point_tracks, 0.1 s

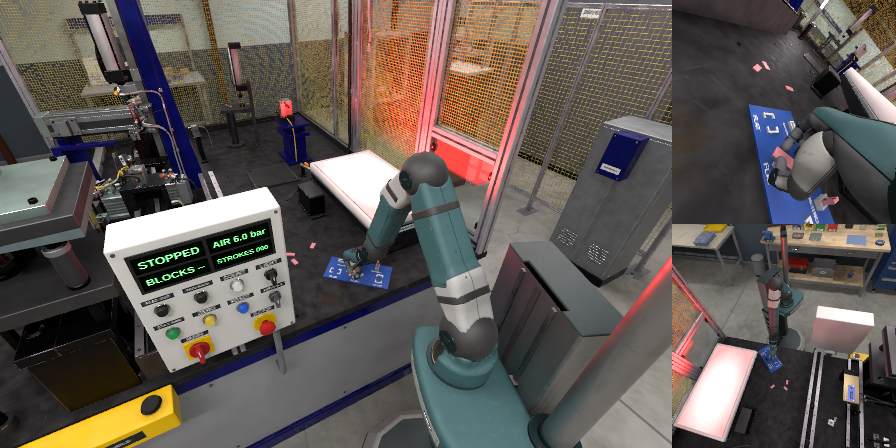R 57 180 1197, 2 79 61, -46 -54 71, 4, tips 18 32 107, 18 59 108, 6 43 67. Base. Camera 871, -1 -81 -58
0: (351.2, 248.0, 1.123)
1: (352.4, 274.8, 1.188)
2: (349.2, 270.6, 1.205)
3: (0.018, 0.032, 0.107)
4: (0.018, 0.059, 0.108)
5: (0.006, 0.043, 0.067)
base: (0.000, 0.000, 0.000)

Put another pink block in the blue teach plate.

0: (355.0, 246.0, 1.140)
1: (356.0, 273.3, 1.201)
2: (353.4, 269.6, 1.217)
3: (0.018, 0.033, 0.105)
4: (0.018, 0.056, 0.107)
